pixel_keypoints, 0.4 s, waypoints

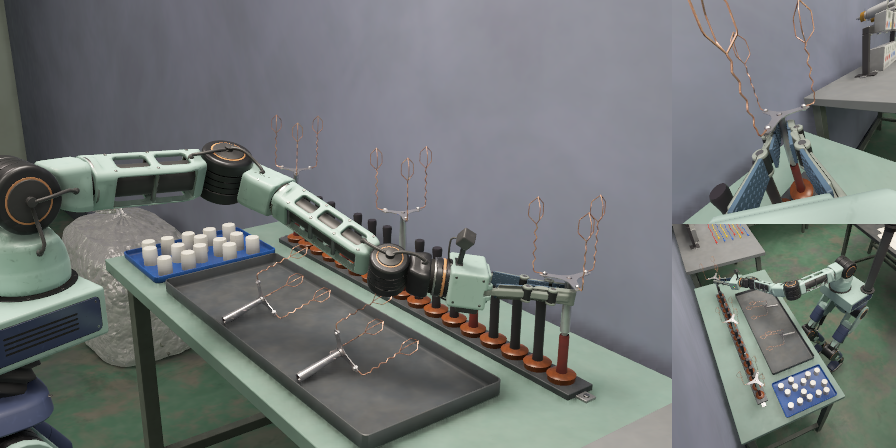R 362 112 1304, 99 13 -6, -10 31 -95, 13. Base. Camera 696, -2 -95 -32

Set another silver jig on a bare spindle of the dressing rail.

R648588500719595505725612494 B500500500
